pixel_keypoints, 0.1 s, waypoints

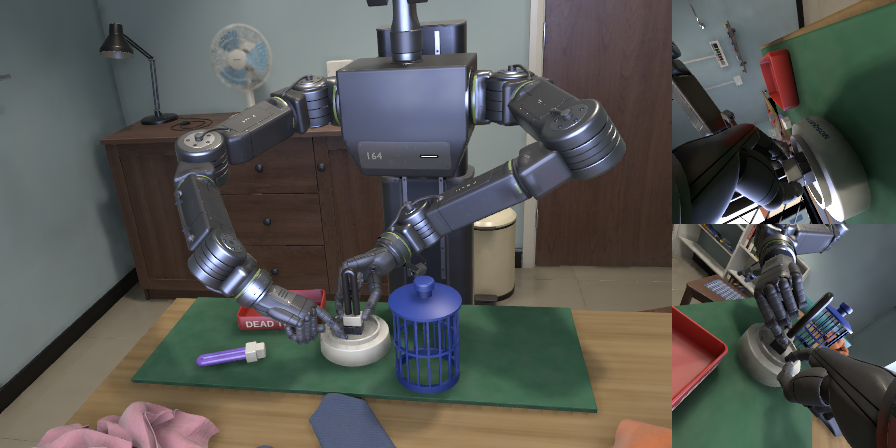R -46 195 956, 23 91 36, 95 -13 -28, 0, tips 27 65 80, 25 99 99, 4 34 53, -8 31 49, -18 31 46. L 28 144 964, -16 78 -60, 97 1 -25, 13, tips 14 -21 104, 14 -57 105, 5 -37 56, -8 -33 50, -18 -33 46. Camera 1357, -9 -92 -39

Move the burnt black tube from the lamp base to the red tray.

R453591507464688507475687507t500502500i497466507m500500500r500500500l500500500 L525528493521617494509616490t503466484i505533484m500500498r500500498l500500498
